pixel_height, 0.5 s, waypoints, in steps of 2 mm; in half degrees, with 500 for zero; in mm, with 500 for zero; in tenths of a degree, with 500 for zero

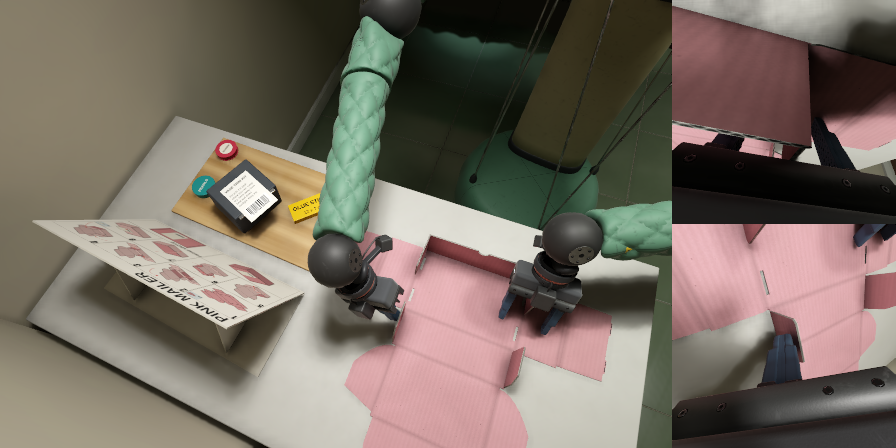R 35 813 213, 45 87 -20, 80 -50 -35, 0. L 292 853 205, -18 89 -42, 92 0 -40, 70. Base. Camera 1671, -8 89 45, 100 9 0

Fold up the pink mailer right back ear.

R420329411500500500500 L522320403499500501501 B500500500
